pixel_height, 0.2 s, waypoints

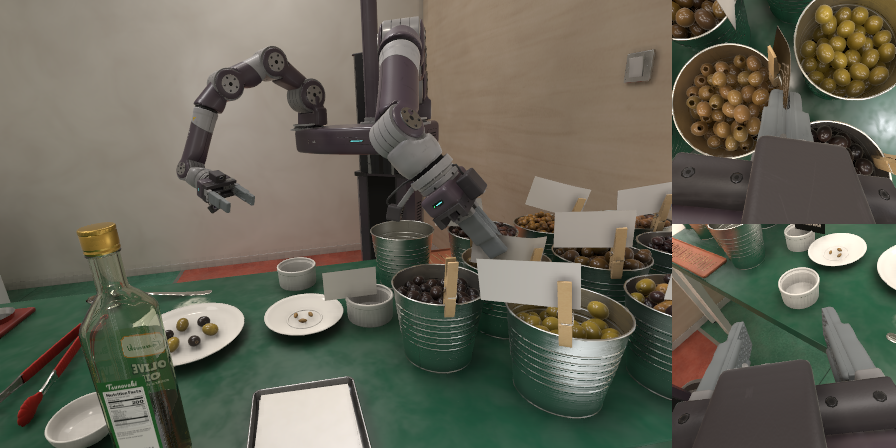R -273 209 945, 73 34 -59, -63 1 -78, 68. L 223 206 514, 61 77 -21, -52 18 -84, 4. Camera 376, -2 29 96, 100 7 0

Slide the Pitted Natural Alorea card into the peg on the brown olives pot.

R238202168 L494245170499500499496
